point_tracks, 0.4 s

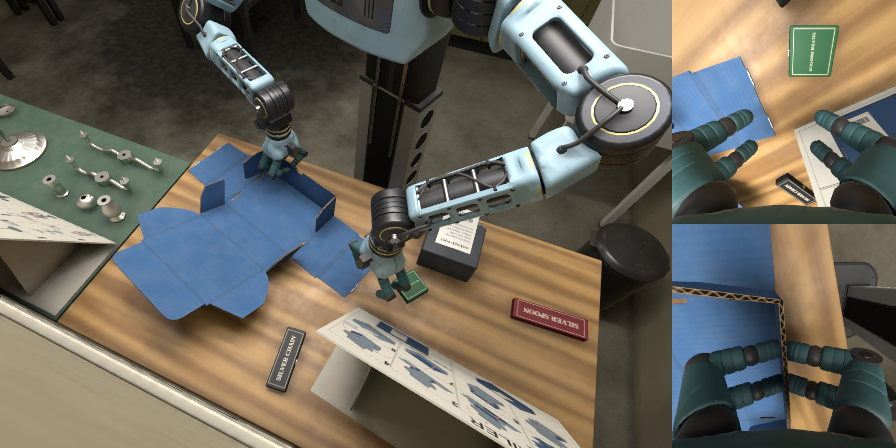R -134 -139 971, -1 55 84, 69 -60 40, 0, tips 19 -8 106, 19 6 103, -19 7 104, -19 -6 103. L 84 107 763, -2 54 84, 50 73 -46, 58, tips 19 37 119, 19 -37 119, -19 -36 119, -19 36 119. Base. Camera 776, 0 -54 -84
0: (278.4, 135.7, 0.871)
1: (281.0, 172.0, 0.967)
2: (286.7, 167.9, 0.975)
3: (0.019, -0.008, 0.106)
4: (0.019, 0.006, 0.103)
5: (-0.019, 0.007, 0.104)
6: (-0.019, -0.006, 0.103)
10: (383.1, 246.9, 0.662)
11: (386.4, 290.6, 0.745)
12: (365.4, 260.5, 0.780)
13: (0.019, 0.037, 0.119)
14: (0.019, -0.037, 0.119)
15: (-0.019, -0.036, 0.119)
16: (-0.019, 0.036, 0.119)
base: (0.000, 0.000, 0.000)

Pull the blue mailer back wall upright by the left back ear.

0: (278.8, 136.8, 0.873)
1: (281.4, 172.8, 0.969)
2: (287.1, 168.7, 0.977)
3: (0.019, -0.006, 0.105)
4: (0.019, -0.002, 0.096)
5: (-0.019, -0.003, 0.095)
6: (-0.019, 0.002, 0.096)
10: (392.5, 266.8, 0.687)
11: (399.3, 304.2, 0.773)
12: (371.0, 280.3, 0.802)
14: (0.019, -0.038, 0.119)
16: (-0.019, 0.037, 0.120)
